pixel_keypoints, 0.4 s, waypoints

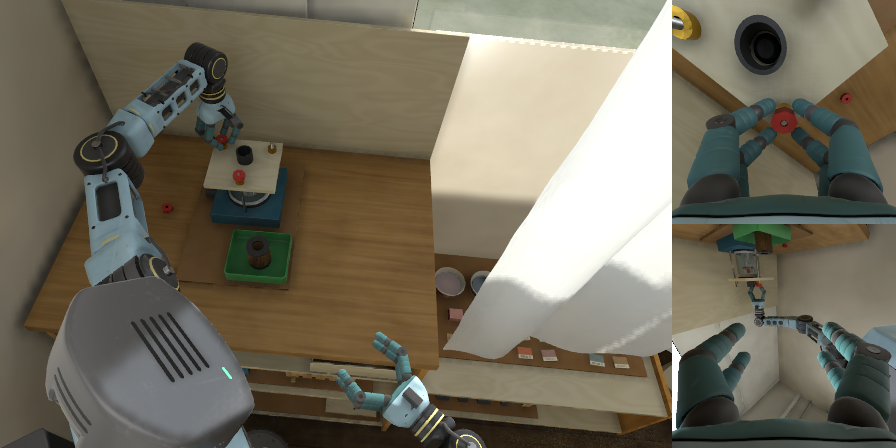R 48 246 844, -71 -60 37, -70 56 -44, 80, tips 19 -48 131, 19 48 131, -19 48 131, -19 -48 131. L -284 -212 1157, -6 56 82, -75 52 -41, 16, tips 19 16 131, 19 -16 131, -19 -16 131, -19 16 131. Base. Camera 1052, 5 -56 -82

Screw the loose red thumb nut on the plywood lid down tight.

R576775500t500500500i500500500m500500500r500499500 L378315500386381496385362504t500501500i500500500m500500500r500501500 B500500500
